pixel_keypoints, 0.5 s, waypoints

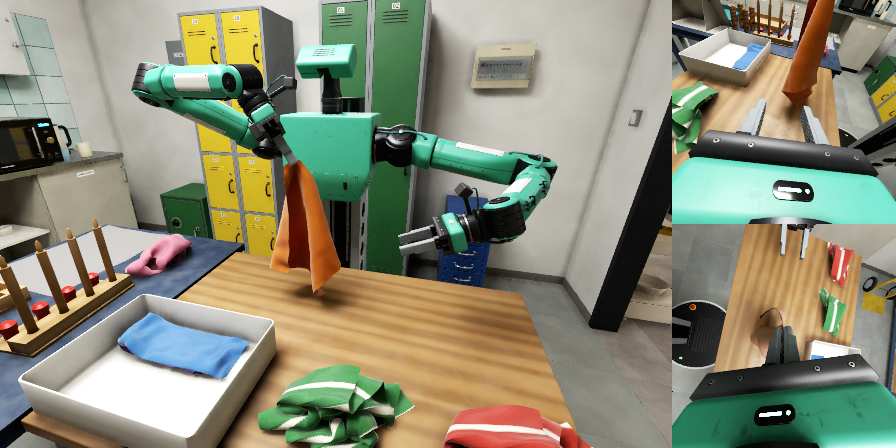R -101 -148 735, 53 84 8, 4 6 -100, 2. L 155 45 710, -93 27 25, 14 -36 92, 52. Base. Camera 516, 0 -93 -38

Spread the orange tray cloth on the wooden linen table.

R425310454461377457457375447 L622507500 B500500500
